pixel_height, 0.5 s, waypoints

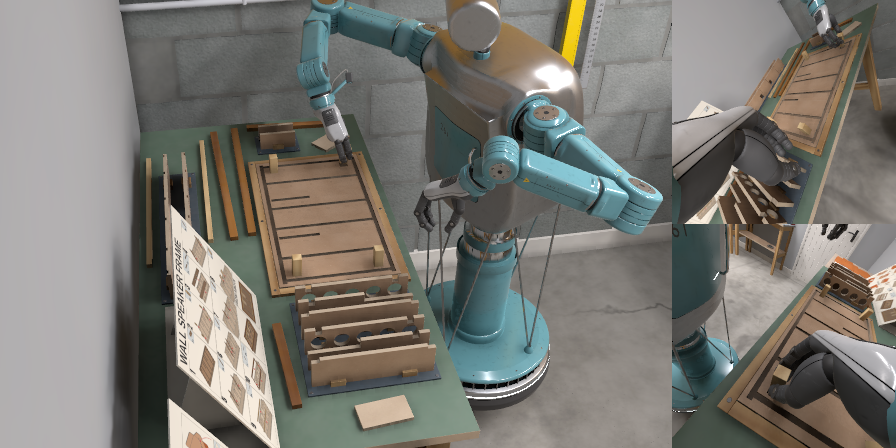R 31 1150 1806, 24 94 23, 21 19 -96, 15, tips 15 31 124, 21 62 125, 4 62 125. L 219 1024 1333, 0 100 0, 93 0 -38, 21, tips 15 -29 124, 21 -65 125, 4 -65 126. Base. Camera 1197, 0 61 79, 100 -1 0

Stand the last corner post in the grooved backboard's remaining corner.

R347154040499498498485t501511497i500493498m500496498 L439224173500500500499t500499499i500500500m500500500 B500500500
